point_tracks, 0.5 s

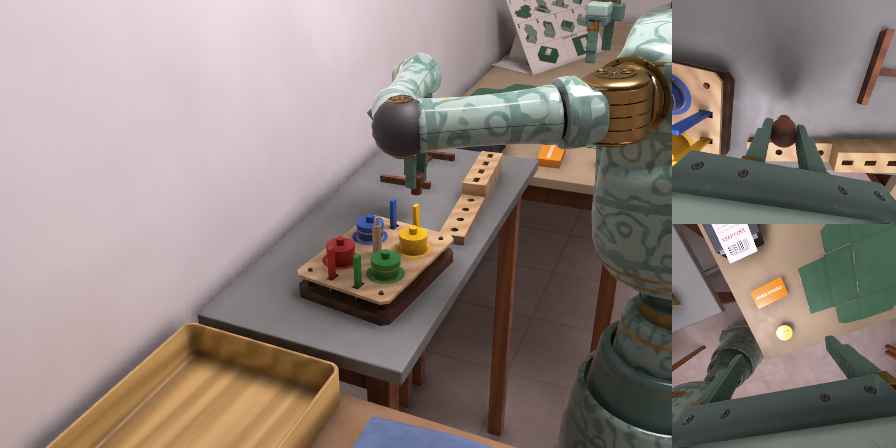R 626 -412 1713, 6 88 48, 57 -42 71, 110. L 161 -92 1445, 5 88 48, 57 -42 71, 32. Base. Camera 705, -5 -88 -47
0: (603.8, -1.4, 1.656)
1: (589.0, 57.3, 1.667)
2: (605.9, 43.6, 1.759)
10: (415.3, 121.0, 1.388)
11: (421.3, 172.7, 1.464)
12: (408.7, 182.3, 1.427)
base: (0.000, 0.000, 0.000)

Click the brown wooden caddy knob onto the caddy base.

0: (603.8, -1.4, 1.656)
1: (589.1, 57.3, 1.667)
2: (605.9, 43.6, 1.759)
10: (397.7, 108.3, 1.277)
11: (403.8, 166.3, 1.348)
12: (392.9, 174.1, 1.319)
